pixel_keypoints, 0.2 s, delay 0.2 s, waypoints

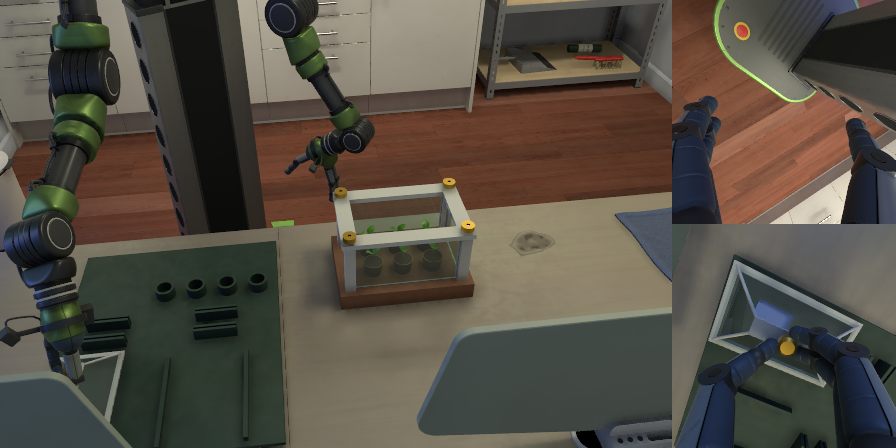R -432 246 990, -14 84 53, -59 -50 63, 10, tips 0 -13 144, 12 14 146, -12 15 146. L -70 -118 1742, -29 65 70, -87 -48 9, 126, tips 0 75 145, 12 -74 147, -12 -74 147. Base. Camera 1640, -3 -78 -63

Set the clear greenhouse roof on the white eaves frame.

R258578490268673493261663485t500510496i500492497m500492497 L486391500453419500497455500 B500500500
